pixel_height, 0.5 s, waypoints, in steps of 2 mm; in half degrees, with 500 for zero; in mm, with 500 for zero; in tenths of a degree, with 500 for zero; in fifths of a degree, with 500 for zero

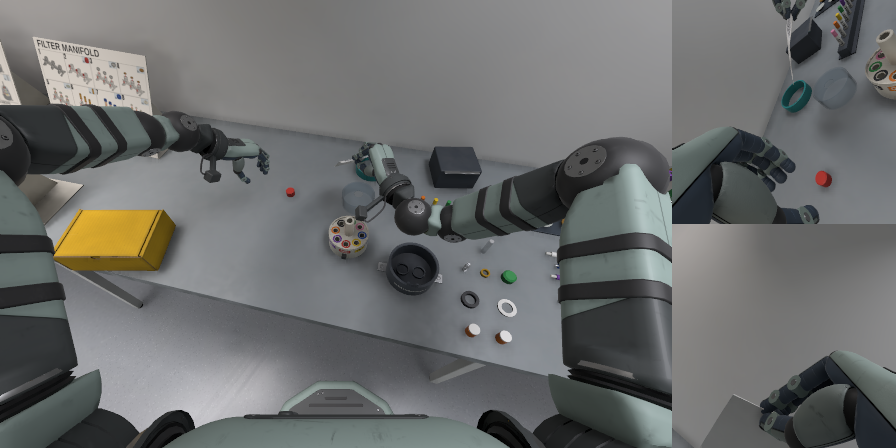R 52 446 493, -48 54 69, 2 -78 63, 0, tips 13 31 104, 20 40 105, 5 43 105, -9 36 47. L -194 496 490, 5 100 4, -76 7 -64, 33, tips 13 -16 104, 18 -62 105, 3 -62 105, -11 -63 102. Base. Head 0 55. Camera 1464, 0 82 57, 100 0 0

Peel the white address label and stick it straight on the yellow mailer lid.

R323162507506495505500t501506498i499497499m500498499r500500500 L254174484500500500501t500500500i500500500m500500500r500500500 B500500500 E500500
